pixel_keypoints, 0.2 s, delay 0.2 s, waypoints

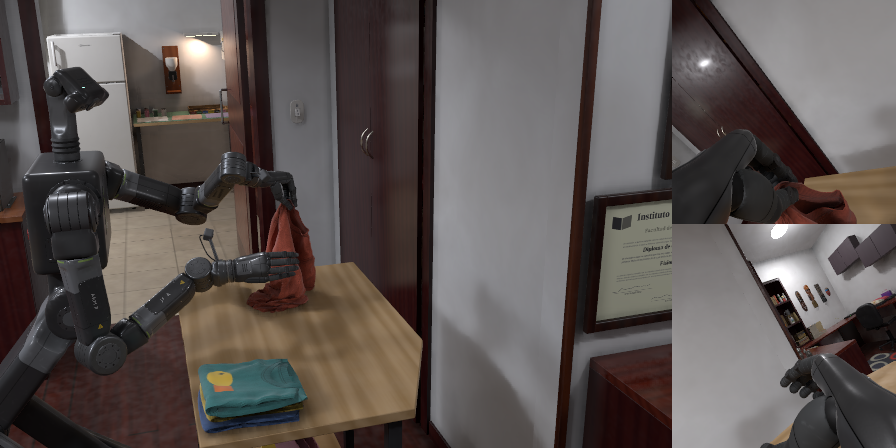R -137 94 1851, 72 -1 69, 68 -17 -71, 68, tips 15 5 124, 21 88 126, 4 88 125, -12 89 122, -27 89 109. L -130 -59 2036, 36 78 50, -64 60 -47, 0, tips 17 -38 124, 22 -52 126, 4 -49 124, -12 -47 122, -28 -49 110. Base. Camera 834, -3 -95 -30

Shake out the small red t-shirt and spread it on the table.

R411555499437555500458548500t500500500i500500500m500500500r500500500l500502500 L433408498450460497455453496t504462478i496525487m501509495r500500500l500500500 B500500500
